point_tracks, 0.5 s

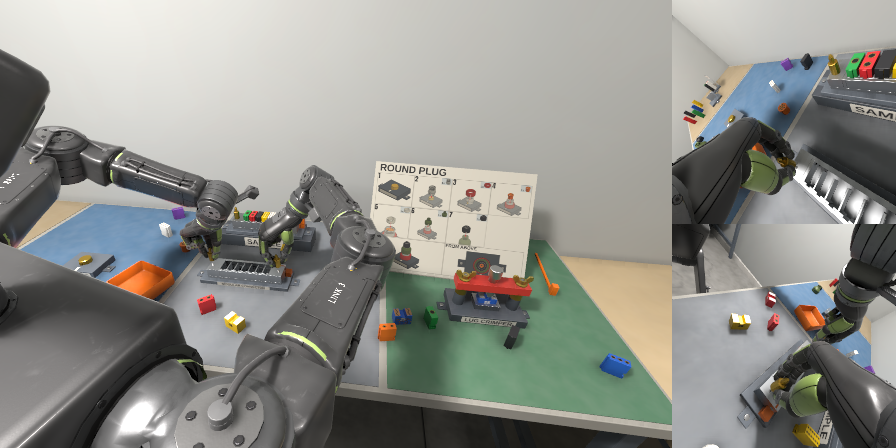R -146 90 806, -2 85 52, -97 10 -21, 4, tips 15 38 124, 24 61 126, 6 51 124, -10 43 56, -22 42 51. L -319 75 822, -2 85 53, 80 33 -51, 7, tips 16 -37 124, 24 -58 125, 6 -60 125, -10 -43 56, -22 -42 50. Base. Camera 1463, 2 -85 -52
0: (273.2, 217.5, 0.744)
1: (281.8, 258.0, 0.809)
2: (272.4, 259.2, 0.804)
3: (0.015, 0.038, 0.124)
4: (0.024, 0.061, 0.126)
5: (0.006, 0.051, 0.124)
6: (-0.010, 0.043, 0.056)
7: (-0.022, 0.042, 0.051)
10: (201.4, 211.8, 0.758)
11: (214.1, 254.3, 0.815)
12: (207.8, 250.3, 0.829)
13: (0.016, -0.037, 0.124)
14: (0.024, -0.058, 0.125)
15: (0.006, -0.060, 0.125)
16: (-0.010, -0.043, 0.056)
17: (-0.022, -0.042, 0.050)
base: (0.000, 0.000, 0.000)

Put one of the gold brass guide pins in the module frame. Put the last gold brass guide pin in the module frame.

0: (274.0, 220.3, 0.750)
1: (281.8, 260.3, 0.815)
2: (273.8, 261.3, 0.811)
3: (0.019, 0.051, 0.120)
4: (0.022, 0.047, 0.121)
5: (0.007, 0.052, 0.125)
6: (-0.010, 0.044, 0.055)
7: (-0.021, 0.042, 0.051)
10: (202.2, 216.7, 0.765)
11: (213.9, 258.0, 0.824)
12: (209.3, 255.0, 0.834)
13: (0.016, -0.050, 0.119)
14: (0.023, -0.052, 0.123)
15: (0.006, -0.053, 0.122)
16: (-0.010, -0.044, 0.056)
17: (-0.021, -0.041, 0.051)
